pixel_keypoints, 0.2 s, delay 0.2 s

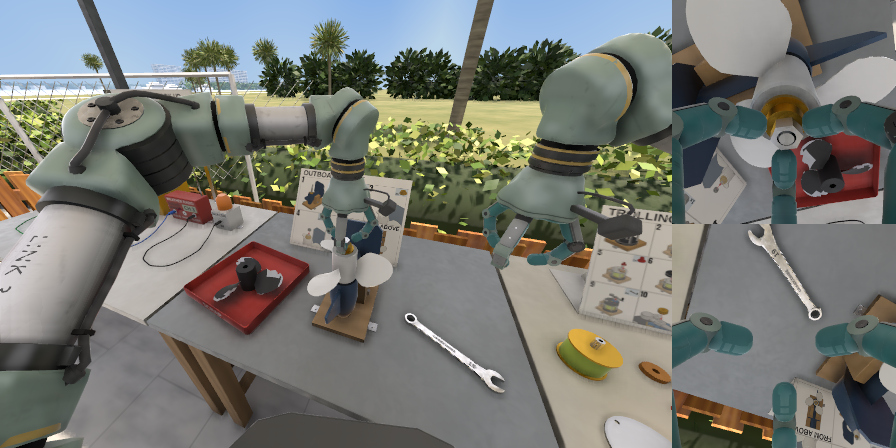R 283 56 368, 0 85 52, -92 -20 33, 46, tips 0 -31 133, 27 16 133, -26 16 133. L 20 40 479, 0 86 52, -23 50 -83, 27, tips 0 22 133, 18 -11 132, -18 -10 132. Base. Camera 535, 0 -85 -52

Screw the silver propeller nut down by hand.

R705447500696558498645542502t500500500i500500500m500500499 L509448498514537496503518502i500500500m500500500 B500500500
